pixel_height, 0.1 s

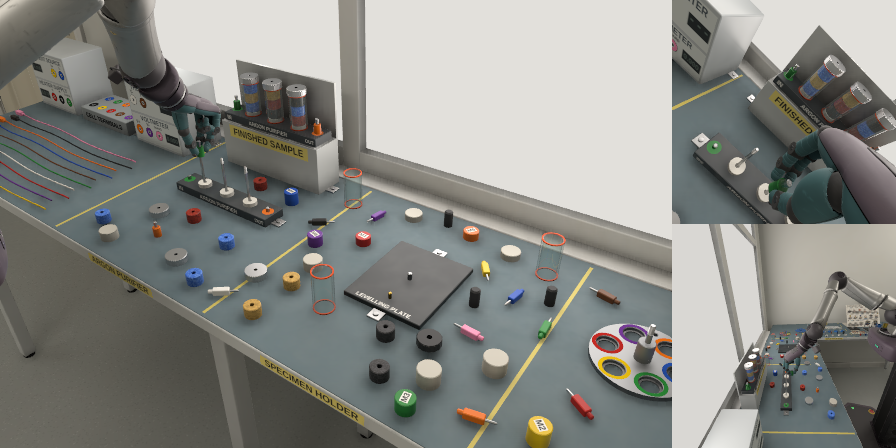R -300 525 1102, 0 100 -1, 47 0 88, 8, tips 15 36 125, 23 59 125, 6 60 125, -10 43 56, -22 42 52. Base. Camera 665, -2 55 84, 100 4 0

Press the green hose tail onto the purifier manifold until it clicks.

R185139131500477501492t500509497i499496498m500494498r500499500l500500500 B500500500
